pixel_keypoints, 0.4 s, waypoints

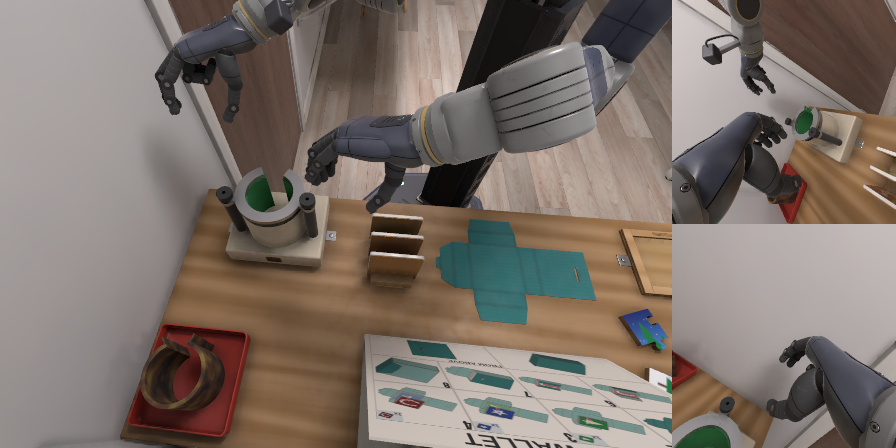R -205 -176 518, -29 73 62, -95 -12 -30, 60, tips 15 9 124, 24 84 125, 6 84 125, -10 40 65, -21 40 59. L 20 -49 451, -31 61 73, 77 61 -18, 61, tips 15 -9 124, 21 -85 125, 5 -85 125, -13 -85 122, -28 -87 109. Base. Camera 640, -2 -50 -86

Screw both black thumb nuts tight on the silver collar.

R371190505392329498336309495t499500500i500501500m500500500r500500500l500500500 L581326456557477453503420436t500500500i500500500m500500500r500500500l500500500 B500500500
